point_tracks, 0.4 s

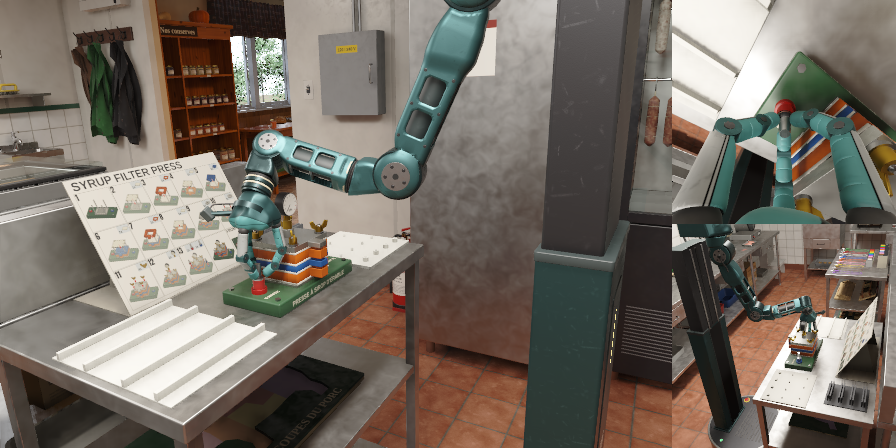R -154 93 1039, 3 97 26, 44 -24 86, 15, tips 0 -15 151, 15 9 151, -13 8 151. Base. Camera 435, -4 -96 -27
0: (253.6, 210.9, 1.009)
1: (252.7, 272.1, 1.024)
2: (262.7, 266.5, 1.055)
3: (0.000, -0.015, 0.151)
4: (0.015, 0.009, 0.151)
5: (-0.013, 0.008, 0.151)
base: (0.000, 0.000, 0.000)

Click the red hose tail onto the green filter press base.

0: (253.5, 209.9, 1.008)
1: (250.1, 272.5, 1.016)
2: (264.9, 264.2, 1.061)
3: (0.000, -0.025, 0.152)
4: (0.021, 0.012, 0.152)
5: (-0.022, 0.012, 0.153)
